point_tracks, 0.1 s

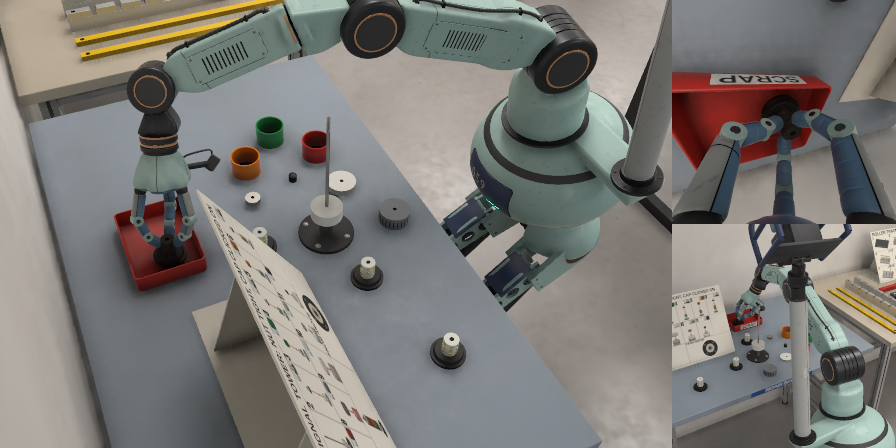R -283 21 1167, -1 93 38, 5 38 -92, 16, tips 0 -10 145, 17 9 146, -16 9 146. Base. Camera 1712, 2 -67 -74
0: (160.5, 167.1, 1.122)
1: (168.7, 231.2, 1.183)
2: (165.1, 239.6, 1.150)
3: (0.000, -0.010, 0.145)
4: (0.017, 0.009, 0.146)
5: (-0.016, 0.009, 0.146)
base: (0.000, 0.000, 0.000)

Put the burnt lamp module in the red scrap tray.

0: (161.4, 170.7, 1.128)
1: (168.7, 236.1, 1.182)
2: (166.6, 240.9, 1.163)
3: (0.000, -0.006, 0.143)
4: (0.004, 0.006, 0.140)
5: (-0.002, 0.006, 0.140)
